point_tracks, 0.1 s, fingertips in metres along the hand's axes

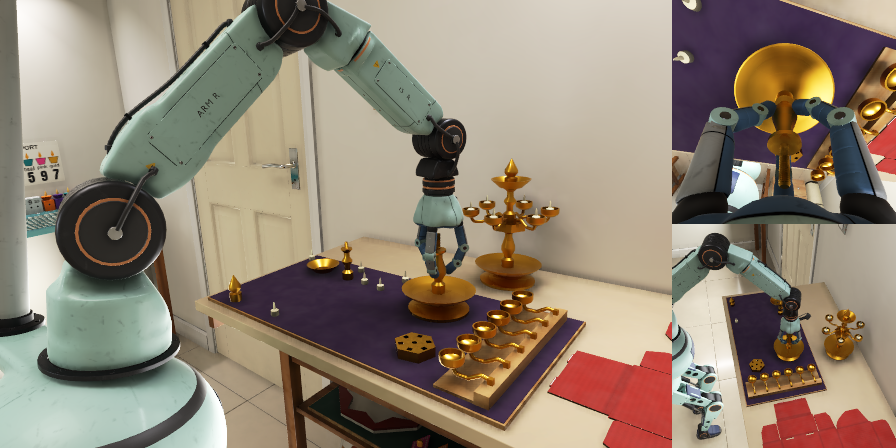R 201 86 897, 5 97 25, 52 19 -84, 23, tips 0 -18 146, 18 9 146, -18 9 146. Base. Camera 418, -6 -97 -25
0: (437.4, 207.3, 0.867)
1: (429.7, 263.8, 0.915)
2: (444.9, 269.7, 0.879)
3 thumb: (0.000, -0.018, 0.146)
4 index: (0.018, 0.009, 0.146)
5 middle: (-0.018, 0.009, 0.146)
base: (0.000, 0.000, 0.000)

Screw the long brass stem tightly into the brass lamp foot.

0: (437.8, 206.9, 0.866)
1: (436.4, 264.0, 0.909)
2: (439.9, 268.8, 0.882)
3 thumb: (0.000, 0.009, 0.129)
4 index: (-0.020, -0.008, 0.118)
5 middle: (0.018, -0.010, 0.118)
